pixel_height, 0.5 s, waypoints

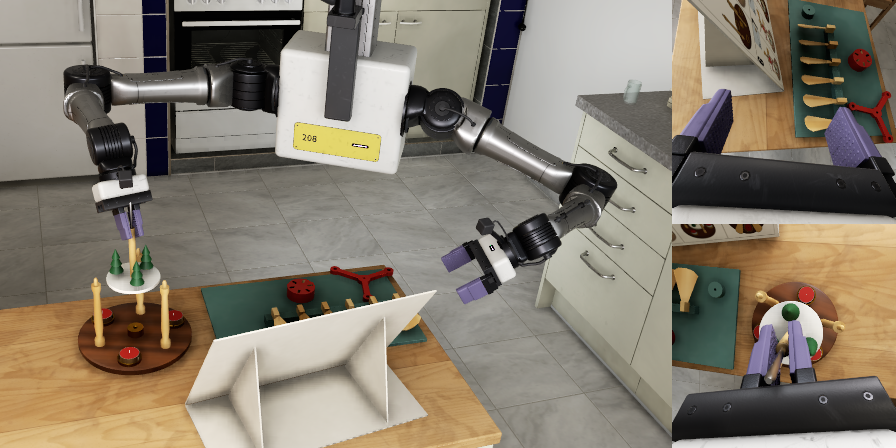R -319 842 1383, 31 83 -46, -83 0 -56, 12. L 316 889 1378, -83 55 -12, -17 -4 98, 94. Base. Camera 1101, 4 50 87, 100 -9 0

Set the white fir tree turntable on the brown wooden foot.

R132269172500500500495 L457277212 B500500500
